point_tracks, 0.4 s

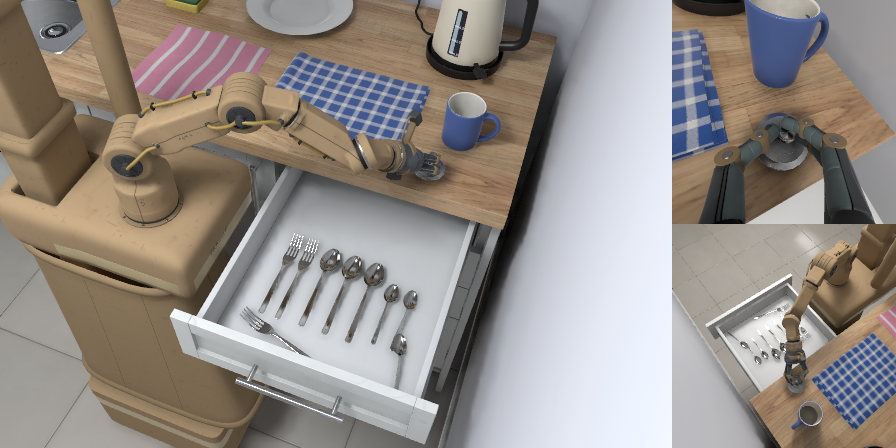R 183 -129 1245, 63 -5 78, 72 41 -56, 7, tips 0 -12 121, 10 4 120, -10 16 124. Camera 1081, 2 -62 -79
0: (394.0, 155.4, 1.151)
1: (422.1, 155.4, 1.252)
2: (433.1, 160.2, 1.237)
3: (0.000, -0.012, 0.121)
4: (0.010, 0.004, 0.120)
5: (-0.010, 0.016, 0.124)

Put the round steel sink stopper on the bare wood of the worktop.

0: (393.3, 157.6, 1.158)
1: (420.8, 157.1, 1.260)
2: (432.9, 162.4, 1.243)
3: (0.000, -0.013, 0.121)
4: (0.010, 0.006, 0.120)
5: (-0.010, 0.017, 0.124)
